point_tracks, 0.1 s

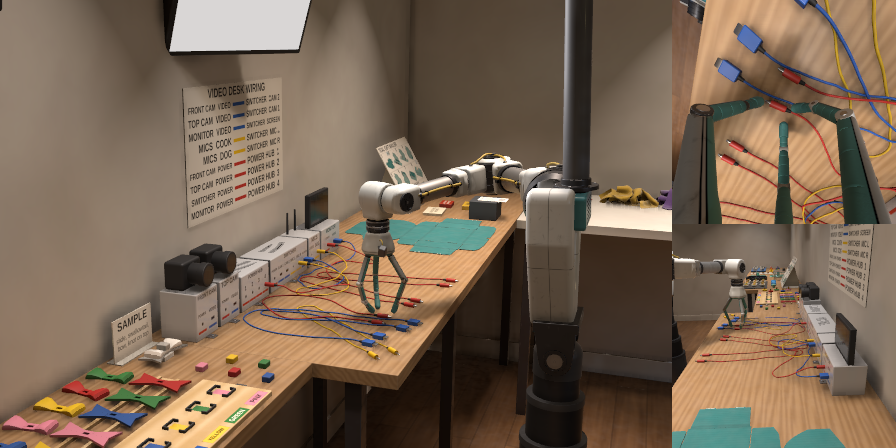R 111 216 2157, 2 98 21, -91 -7 42, 40, tips 0 -41 199, 17 10 199, -17 9 199. Base. Camera 717, 0 -98 -22
0: (377.2, 261.6, 2.131)
1: (388.5, 307.6, 2.144)
2: (366.9, 305.0, 2.169)
3: (0.000, -0.041, 0.199)
4: (0.017, 0.010, 0.199)
5: (-0.017, 0.009, 0.199)
base: (0.000, 0.000, 0.000)

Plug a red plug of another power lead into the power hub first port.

0: (376.9, 260.2, 2.131)
1: (388.1, 306.3, 2.144)
2: (366.6, 303.7, 2.169)
3: (0.000, -0.040, 0.200)
5: (-0.017, 0.010, 0.199)
